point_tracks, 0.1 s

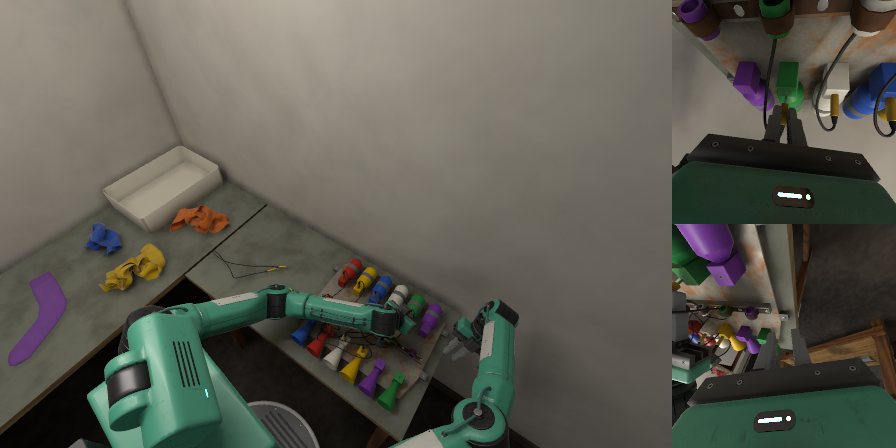R 365 409 1030, -50 71 50, 78 62 -10, 22. L 252 314 1134, 53 13 84, -64 -59 49, 10. Base. Camera 1145, 1 -65 -76
0: (477.5, 331.6, 0.970)
1: (445.0, 347.7, 1.032)
2: (455.8, 356.5, 1.028)
10: (394.4, 317.2, 1.034)
11: (404.3, 310.1, 1.141)
12: (410.6, 316.3, 1.127)
base: (0.000, 0.000, 0.000)

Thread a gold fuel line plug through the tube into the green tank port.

0: (477.5, 331.5, 0.970)
1: (445.0, 347.7, 1.032)
2: (455.8, 356.4, 1.028)
10: (393.8, 317.6, 1.037)
11: (405.2, 311.4, 1.142)
12: (409.5, 315.5, 1.132)
